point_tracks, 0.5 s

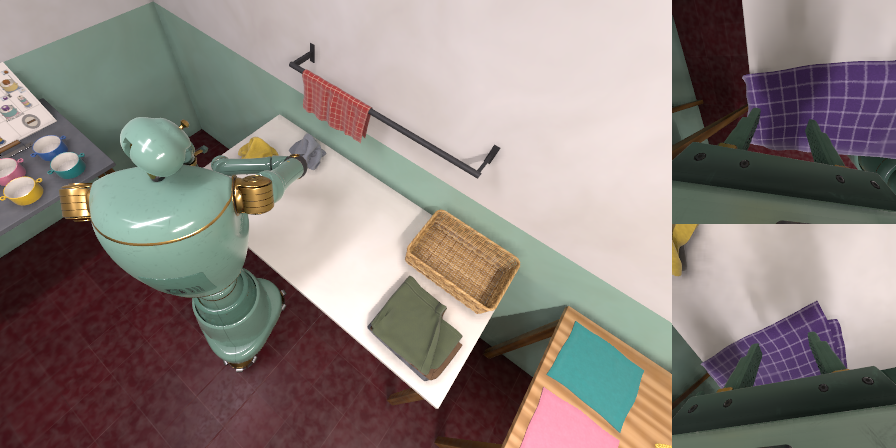R -470 -153 1484, -13 33 93, 58 79 -20, 65. L -642 -222 1515, -14 34 93, 57 80 -20, 64. Base. Camera 1288, 6 -51 -86
0: (225.9, 176.7, 1.372)
1: (225.8, 181.7, 1.493)
2: (235.5, 196.3, 1.476)
10: (188.2, 161.4, 1.403)
11: (199.8, 181.9, 1.506)
12: (190.9, 167.9, 1.523)
base: (0.000, 0.000, 0.000)

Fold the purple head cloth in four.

0: (221.2, 177.2, 1.378)
1: (220.4, 187.3, 1.495)
2: (234.0, 199.6, 1.470)
10: (189.3, 158.0, 1.424)
11: (203.4, 180.9, 1.515)
12: (191.0, 169.3, 1.541)
